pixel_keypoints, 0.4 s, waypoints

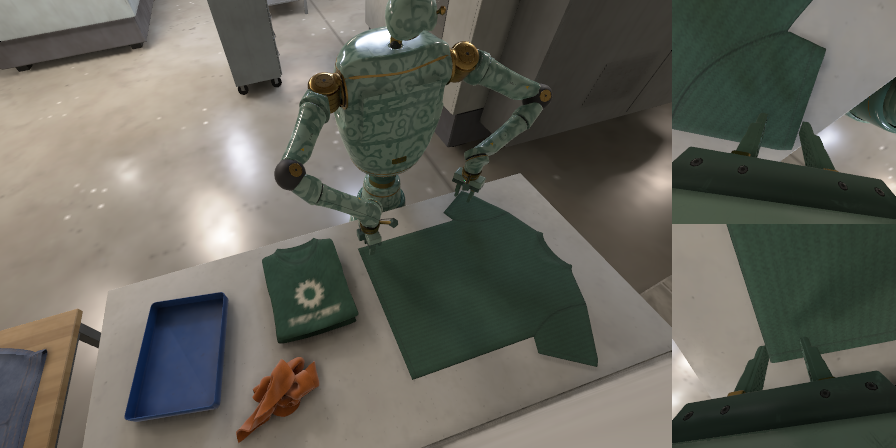R 128 86 1197, 8 61 79, 30 74 -60, 44. L 532 -116 1320, 8 61 79, -76 -48 44, 44. Base. Camera 1853, -7 -61 -79

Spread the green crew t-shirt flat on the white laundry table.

R533510519529528517535547517 L630433516617458514630468514 B500500500
